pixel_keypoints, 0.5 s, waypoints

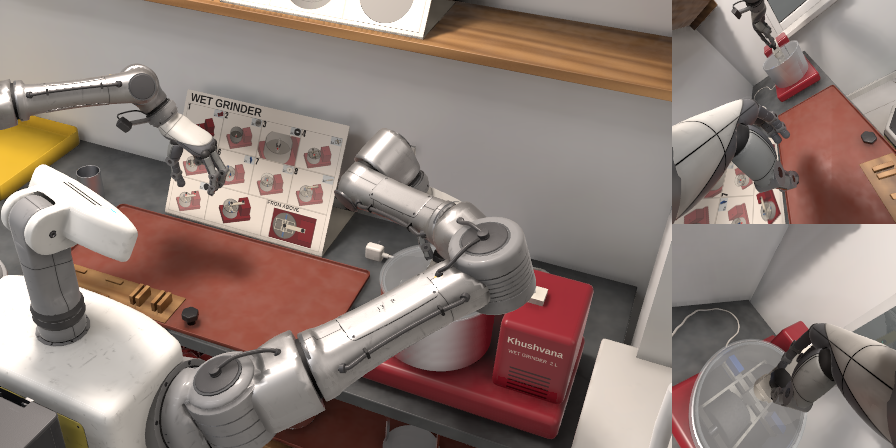R 194 51 1525, 1 83 56, 100 2 -4, 18, tips 14 26 134, 21 71 136, 7 48 68, -11 46 60. L -286 -82 1733, 0 81 59, -97 -15 20, 54, tips 13 -16 134, 26 -85 136, 7 -86 136, -11 -44 71. Base. Camera 1197, 1 -81 -59

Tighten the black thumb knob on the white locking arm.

R610457500592541500619542499t499493500i498510500m500499505r500499505 L355363500343435500378443499t500500500i500499500r500500500 B500500500
